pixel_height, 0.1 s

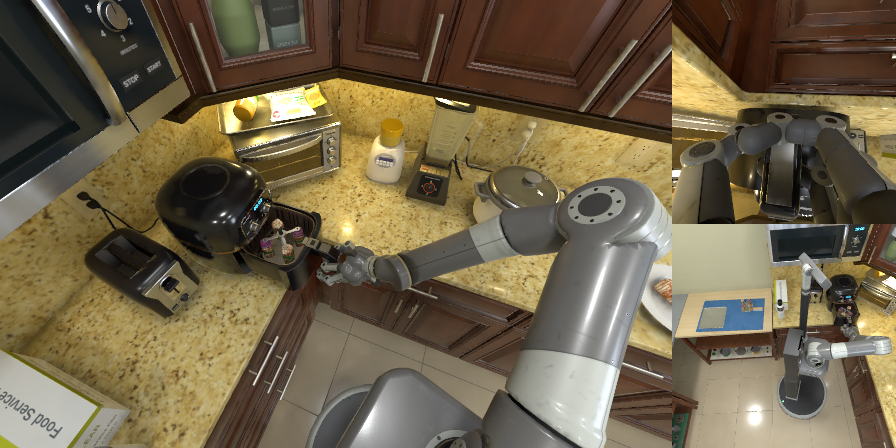R -23 799 435, -69 60 41, -49 4 -87, 47, tips 0 -31 167, 30 -24 111, 0 40 178, -30 -20 142. Base. Head 37 54. Camera 931, 0 81 59, 100 0 0

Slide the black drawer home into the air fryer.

R319258135503500508501t500500500i500502509m500500500r500492484 B500500500
